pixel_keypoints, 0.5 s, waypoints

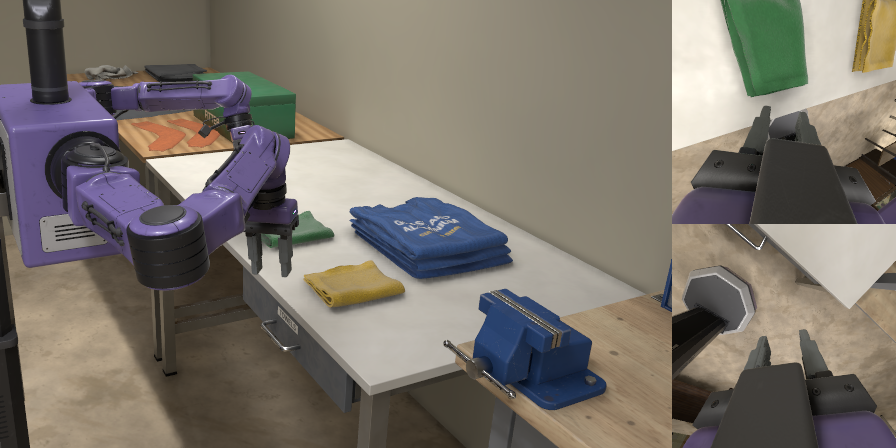R -113 75 1325, 3 92 40, 97 7 -25, 43. L -211 -116 1871, 21 98 6, 15 3 -99, 38. Base. Camera 1546, 5 -93 -37

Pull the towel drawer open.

R400576588404658586436642599 L404358500 B500500500
